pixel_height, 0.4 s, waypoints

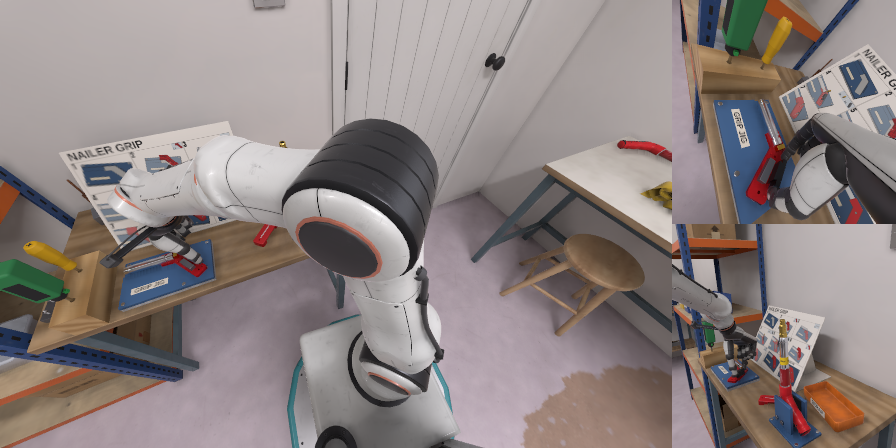R -415 559 336, 15 99 1, -86 12 49, 31, tips 21 30 177, 21 102 178, 9 64 89, -14 60 80, -31 60 72. Base. Camera 615, 0 78 62, 100 0 0

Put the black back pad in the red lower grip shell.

R188253052492500509485t501512498i501487498m500500500r500500501l500500500 B500500500
